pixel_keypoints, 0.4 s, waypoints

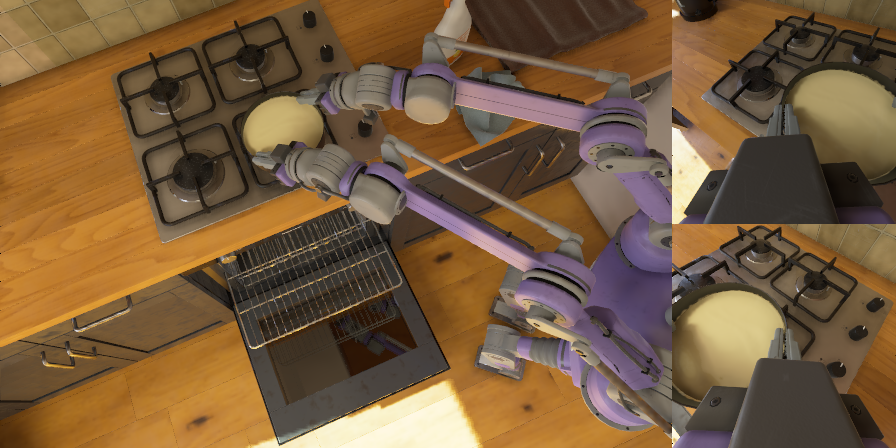R -71 -279 1094, -61 -13 78, 52 -81 27, 3. L -160 -139 1050, -64 -18 74, 52 -82 25, 3. Camera 1960, -6 -34 -94

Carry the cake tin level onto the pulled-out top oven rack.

R521399441482403446486394445 L476517438442496442438505443
